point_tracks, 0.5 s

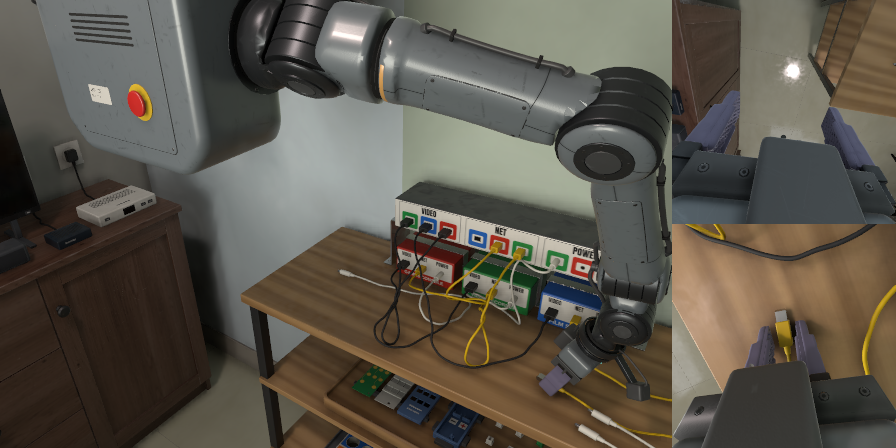R 382 273 923, -21 67 71, 78 -32 53, 27. L -308 -276 1309, 5 89 46, 80 24 -55, 94. Base. Camera 704, -5 -89 -46
0: (592.5, 344.7, 0.838)
1: (546.6, 386.3, 0.910)
2: (561.7, 373.5, 0.935)
10: (202.4, 61.7, 1.254)
11: (226.1, 114.5, 1.278)
12: (195.4, 108.6, 1.341)
base: (0.000, 0.000, 0.000)

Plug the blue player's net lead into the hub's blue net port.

0: (592.6, 344.6, 0.838)
1: (551.2, 382.5, 0.917)
2: (557.6, 377.0, 0.928)
